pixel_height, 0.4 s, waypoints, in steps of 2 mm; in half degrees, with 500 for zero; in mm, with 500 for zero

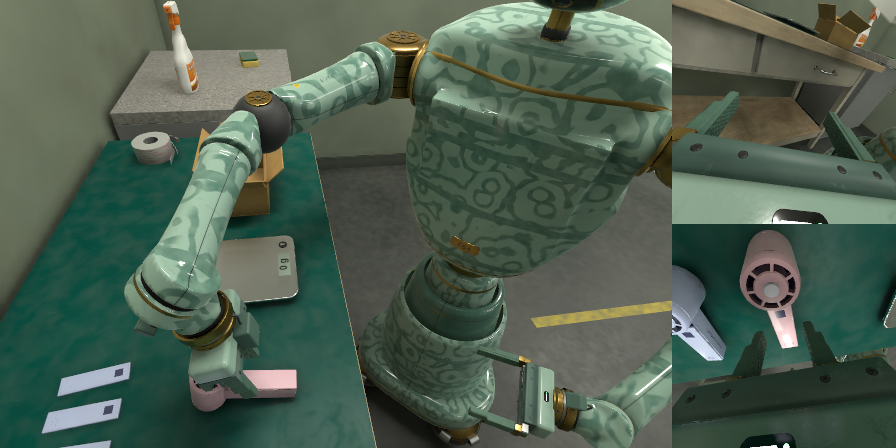R -107 514 246, 25 97 2, -13 1 99, 48. L 297 674 310, -92 7 38, 37 -9 92, 110. Camera 1404, 2 67 74, 100 -4 0

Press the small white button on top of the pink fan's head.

R235364455489486546500 L479380365
